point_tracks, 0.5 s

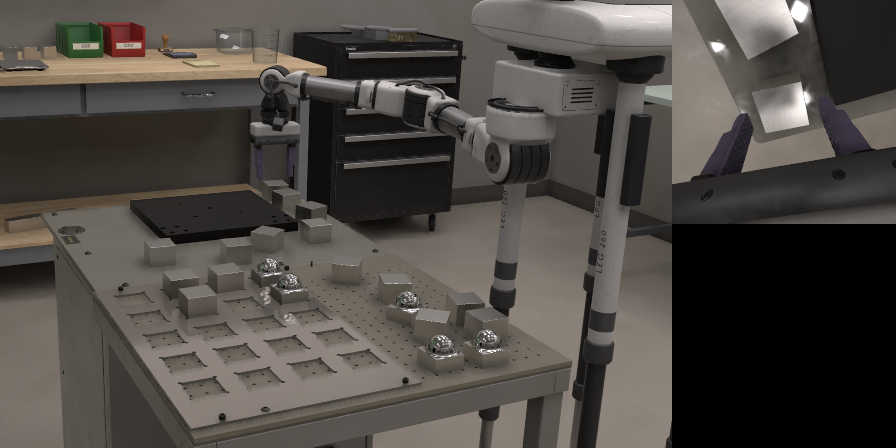R -149 -125 2309, -2 96 27, -93 8 -36, 66. Base. Camera 619, 4 -96 -29
0: (274.0, 122.4, 2.277)
1: (290.3, 170.4, 2.325)
2: (256.8, 172.5, 2.294)
base: (0.000, 0.000, 0.000)

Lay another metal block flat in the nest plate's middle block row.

0: (274.8, 133.0, 2.286)
1: (291.1, 180.5, 2.334)
2: (257.6, 182.8, 2.303)
